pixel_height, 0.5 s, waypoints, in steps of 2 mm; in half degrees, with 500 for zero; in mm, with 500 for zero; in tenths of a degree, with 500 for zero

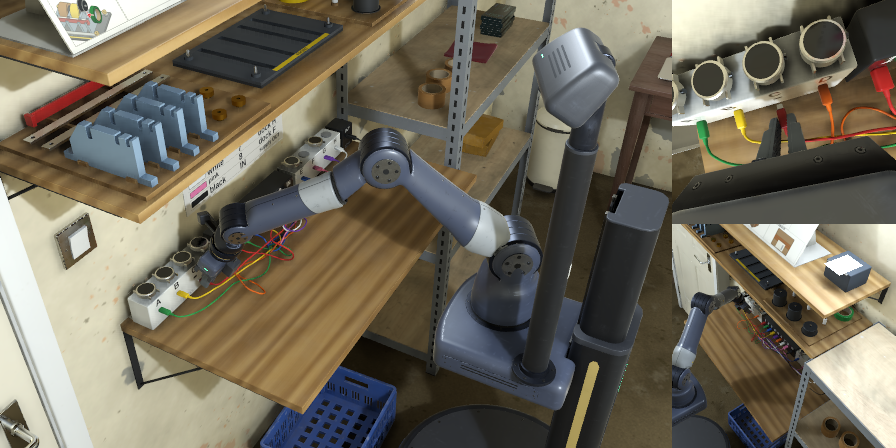R -308 1116 1271, -40 89 23, 50 0 87, 12. Base. Camera 2085, -1 60 80, 100 1 0

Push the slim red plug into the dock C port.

R206277485501500502488 B500500500
